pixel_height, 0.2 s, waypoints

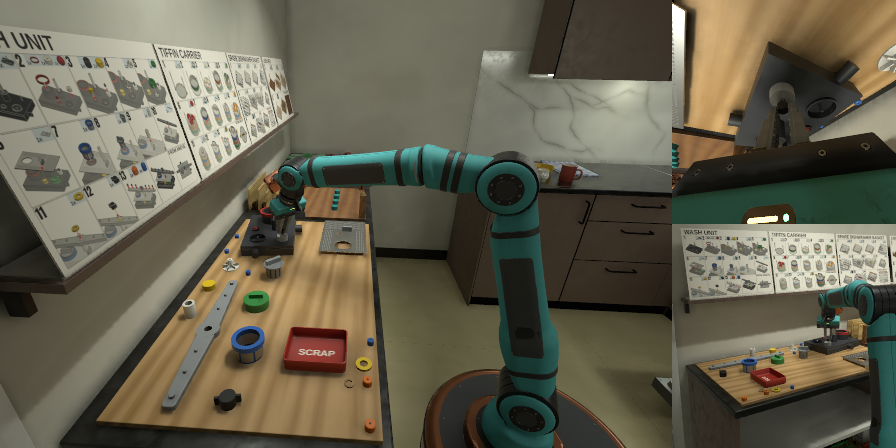R -170 486 1024, -27 92 28, -73 0 -68, 14. Camera 579, 1 42 91, 100 -2 0

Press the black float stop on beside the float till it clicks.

R281229087500500500493
